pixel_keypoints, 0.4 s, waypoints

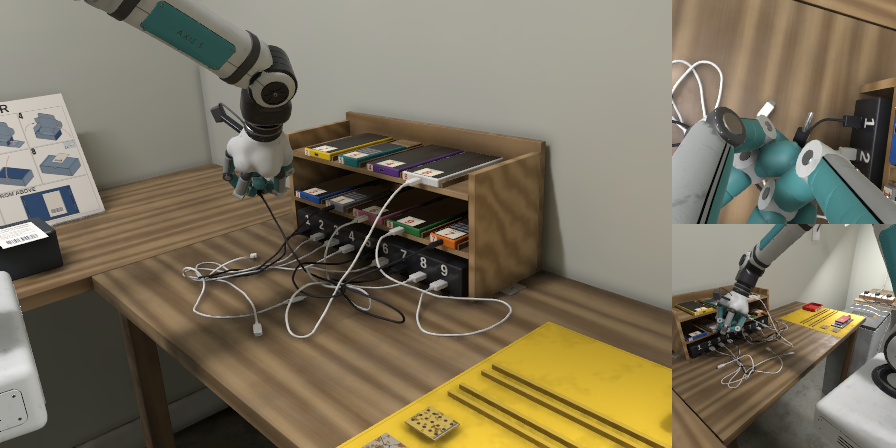R -140 -50 1137, -18 65 74, 98 17 9, 8, tips 0 -5 133, -21 7 90, 10 14 131, 14 1 115, 9 -9 116. Base. Camera 459, -7 -94 -34

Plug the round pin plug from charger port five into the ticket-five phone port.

R432356475431437480441443472t500505495i501500503m498497498r499493494l503506494 B500500500
